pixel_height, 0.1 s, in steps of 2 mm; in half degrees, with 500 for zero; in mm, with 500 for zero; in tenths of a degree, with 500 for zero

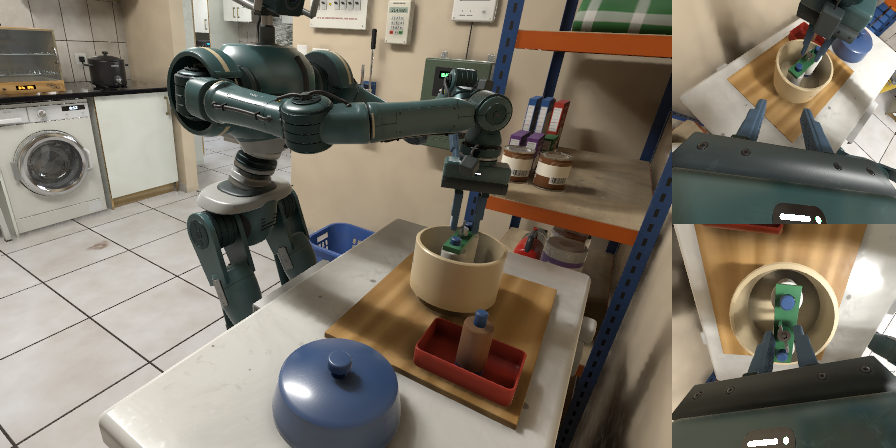R 260 304 701, 0 100 0, -97 0 26, 27. L 311 223 894, 1 70 -72, -100 0 -1, 48. Base. Camera 1325, 2 41 91, 100 -6 0

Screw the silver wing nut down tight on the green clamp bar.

R467217518500500500500 L468156551 B500500500
